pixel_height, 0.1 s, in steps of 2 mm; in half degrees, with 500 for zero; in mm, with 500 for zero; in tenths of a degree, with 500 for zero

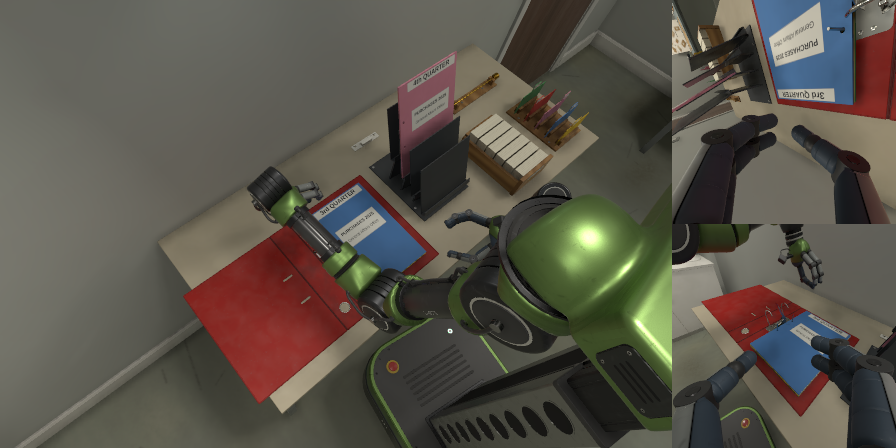R 336 942 465, -90 43 9, 3 -14 99, 59, tips 0 -39 145, 12 37 147, -12 37 146. L -12 993 603, 60 63 50, -66 74 -15, 15, tips 0 17 145, 12 -15 146, -12 -15 147. Base. Camera 1922, 5 88 47, 100 -5 0

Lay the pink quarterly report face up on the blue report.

R452237490500500500501t500499500i500500500m500500500 L320181483523506504501t500500500i500499500m500500500 B500500500
